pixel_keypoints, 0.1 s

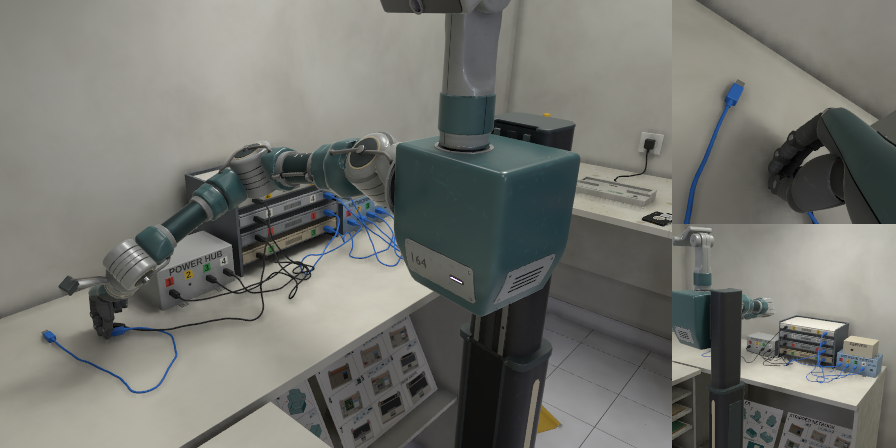R -477 220 1113, -11 92 36, -65 -35 67, 0, tips 16 38 124, 23 50 124, 6 57 126, -10 43 56, -22 42 51. Base. Camera 639, -1 -92 -38

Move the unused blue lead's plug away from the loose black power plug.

R254583491258663493255658489t498516494i500499500m500486493r500501500l500500500 B500500500
